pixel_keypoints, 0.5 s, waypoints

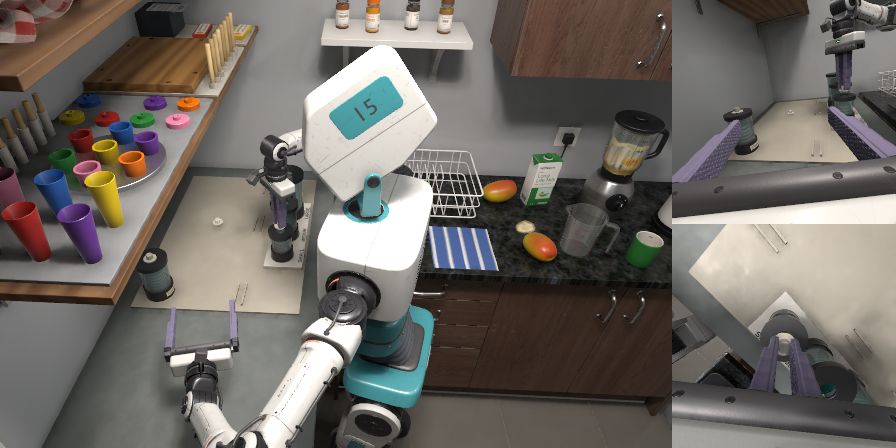R -174 -7 1481, -2 78 63, -60 -51 62, 17. L -326 212 1176, -19 -63 75, 98 -11 16, 128. Base. Camera 1105, 1 -77 -64

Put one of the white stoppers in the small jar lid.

R441456509446506511441500507 L366687500 B500500500
